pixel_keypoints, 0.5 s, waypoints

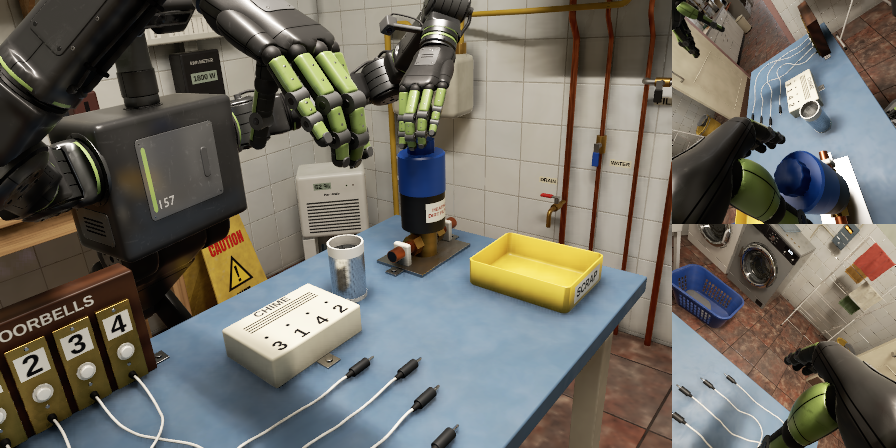R -28 -74 473, 9 92 38, 80 16 -58, 96, tips 15 -12 123, 21 106 124, 4 106 125, -13 107 122, -28 104 102. L 138 -152 885, 9 92 38, 49 -37 79, 95, tips 15 9 124, 21 -100 126, 4 -103 125, -12 -104 122, -28 -101 104. Base. Camera 430, -9 -92 -38

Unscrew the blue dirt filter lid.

R452159500 L580289516597384514566411517t500500500i500498500r500501500l500498499 B500500500
